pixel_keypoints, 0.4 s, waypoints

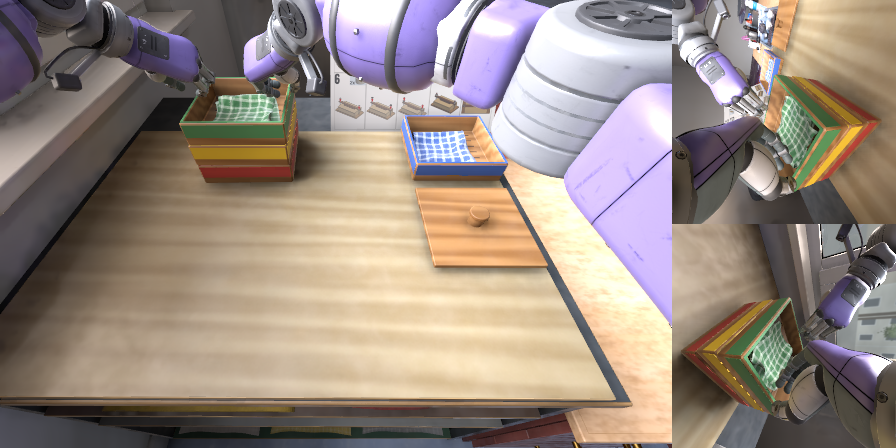R -98 -256 546, 17 -6 98, -99 -3 17, 18, tips 16 30 124, 23 64 126, 7 63 125, -10 40 66. L -274 -257 545, -18 -7 98, -98 -1 -18, 18, tips 15 -30 124, 24 -63 125, 6 -63 125, -10 -40 66. Base. Head 0 50. Camera 435, 0 -64 -77

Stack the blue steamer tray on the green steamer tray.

R414233440456286452434287454t500500500i500501500m500500500r500500500 L318232441t500500500i501499500m500499500r500500500 E500500
